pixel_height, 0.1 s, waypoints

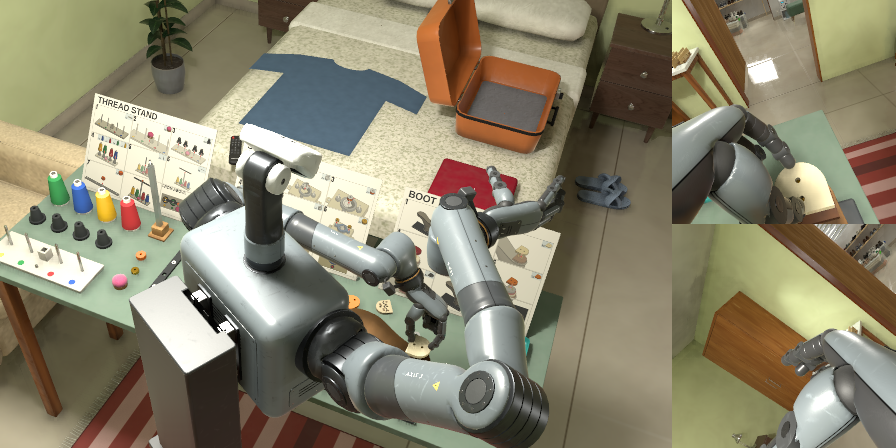R 383 788 973, 25 -4 97, 97 2 -25, 96, tips 17 -13 122, 29 106 123, 6 107 125, -18 107 121. L 273 1276 987, -10 96 -28, -97 -4 22, 18, tips 16 -22 124, 25 -67 125, 6 -45 65, -13 -42 59. Base. Camera 1498, 4 69 73, 100 -6 0

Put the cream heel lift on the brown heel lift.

R524178711 L421345197500501500485t502493499i500508499m500500500r500500499 B500500500
